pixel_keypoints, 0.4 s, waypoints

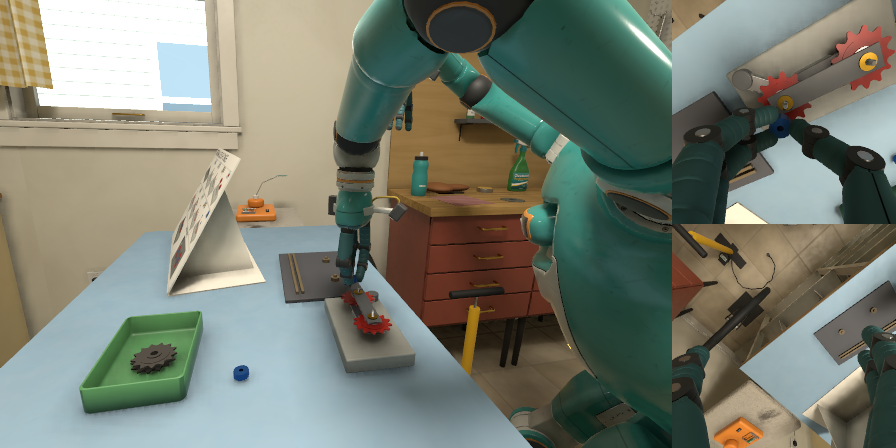R 168 -253 869, -3 97 26, -42 22 -88, 126, tips 0 -75 146, 12 74 147, -12 74 147. L 25 86 578, -3 97 26, -33 23 -91, 8, tips 0 13 145, 12 -13 146, -12 -12 146. Base. Camera 318, 3 -97 -26

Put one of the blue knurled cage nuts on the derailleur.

R568275500 L519471494514578502518572489t500488495i500508497m500508497 B500500500
